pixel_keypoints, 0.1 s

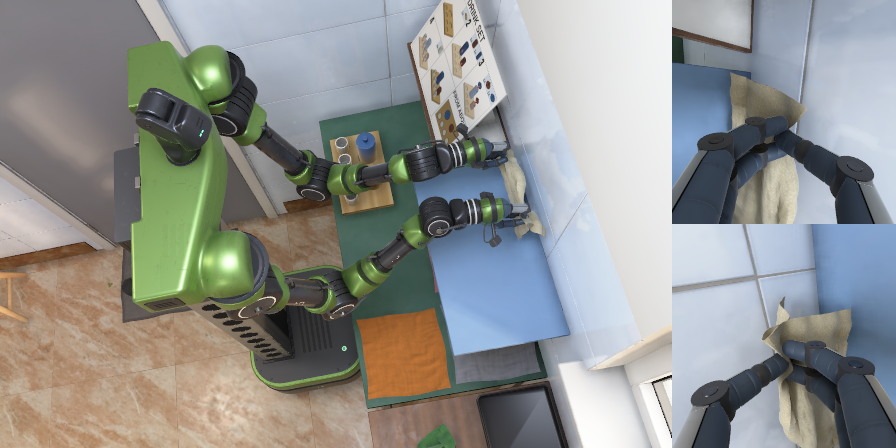R 458 -20 1410, 83 8 55, -54 33 77, 0, tips 0 -4 141, 12 7 144, -12 6 144. L 429 -177 1481, 81 -1 59, 53 -42 -73, 0, tips 0 1 140, 12 -5 145, -12 -2 143. Base. Camera 1825, -13 -38 -91

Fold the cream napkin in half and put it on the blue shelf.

R645488511682494509675498509t500516491i500485493m500486493 L629401510662403509657409508t500486492i500515492m500511494 B500500500
